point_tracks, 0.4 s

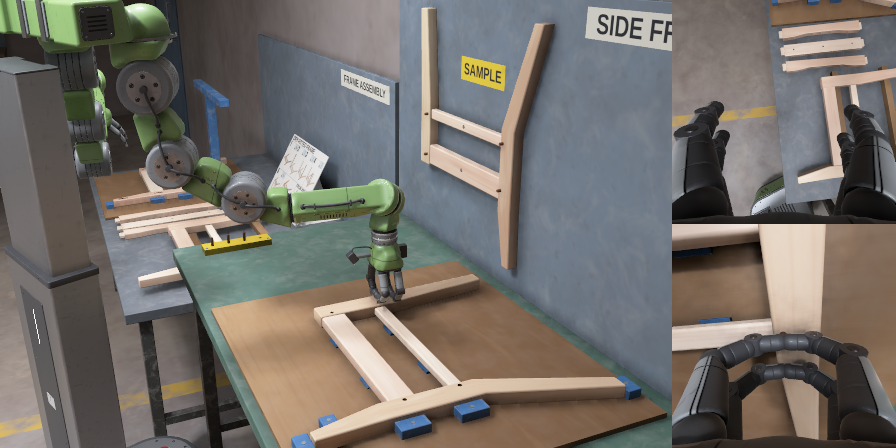R 116 179 1714, 4 93 35, -30 -33 89, 0, tips 18 -5 127, 18 5 127, -18 5 129, -18 -5 130. L -769 -265 2400, -9 66 75, 97 -11 21, 126, tips 18 74 147, 18 -74 147, -18 -74 147, -18 74 147. Base. Camera 1646, -3 -93 -36
0: (383.7, 252.1, 1.672)
1: (385.9, 301.0, 1.705)
2: (382.8, 297.4, 1.723)
3: (0.018, -0.005, 0.127)
4: (0.018, 0.005, 0.127)
5: (-0.018, 0.005, 0.129)
6: (-0.018, -0.005, 0.130)
10: (95.1, 114.2, 2.310)
11: (123.8, 140.3, 2.416)
12: (77.6, 144.2, 2.385)
13: (0.018, 0.074, 0.147)
14: (0.018, -0.074, 0.147)
15: (-0.018, -0.074, 0.147)
16: (-0.018, 0.074, 0.147)
base: (0.000, 0.000, 0.000)

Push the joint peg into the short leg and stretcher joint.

0: (380.4, 240.9, 1.670)
1: (384.9, 291.6, 1.696)
2: (379.0, 284.9, 1.730)
3: (0.018, -0.019, 0.131)
4: (0.018, 0.020, 0.130)
5: (-0.018, 0.020, 0.130)
6: (-0.018, -0.020, 0.131)
10: (96.6, 113.7, 2.310)
11: (125.2, 139.9, 2.415)
12: (79.0, 143.7, 2.384)
